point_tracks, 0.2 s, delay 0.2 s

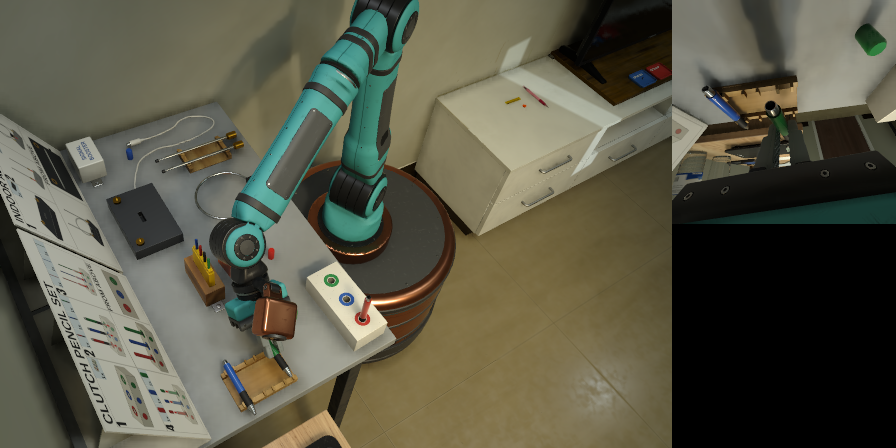R -121 239 1181, 26 92 31, 78 -38 49, 13. Camera 1152, 12 -61 -78
0: (253.5, 292.4, 1.144)
1: (264.9, 351.5, 1.173)
2: (279.1, 343.2, 1.189)

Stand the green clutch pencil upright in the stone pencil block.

0: (278.8, 271.7, 1.122)
1: (283.6, 327.1, 1.172)
2: (290.5, 321.6, 1.185)
